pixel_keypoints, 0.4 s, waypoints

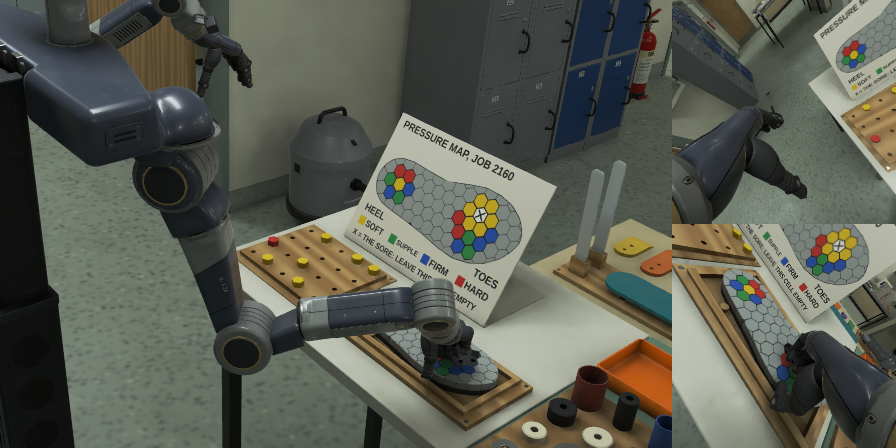R 171 249 1542, -4 87 50, 40 -44 80, 19, tips 16 23 105, 17 72 106, 7 43 74, -10 41 65, -21 39 59. L -233 -287 1850, -6 87 49, -76 28 -58, 96, tips 15 12 123, 21 -106 124, 4 -106 125, -13 -107 122, -28 -104 102. Base. Camera 1846, 6 -87 -49

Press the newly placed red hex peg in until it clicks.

R602634504591728502599707505t500498503i499501504m500500500r500500501l500500500 L389211500366302500412287500 B500500500
